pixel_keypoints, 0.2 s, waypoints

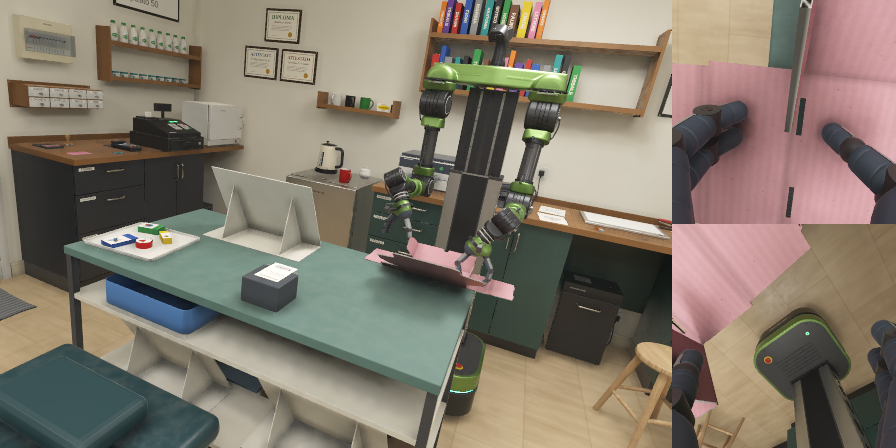R 252 49 1718, -12 95 29, -54 -31 78, 126, tips 0 -74 146, 12 74 147, -12 74 147. L 478 195 1480, -18 98 5, -91 -19 37, 59, tips 0 38 144, 12 -36 146, -12 -40 146. Base. Camera 1439, 12 -95 -29

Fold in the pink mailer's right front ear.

R577480485584531484560514486t500499500i500501500m500500500 L640536503623583502643589505t500500501i500500500m500504501 B500500500
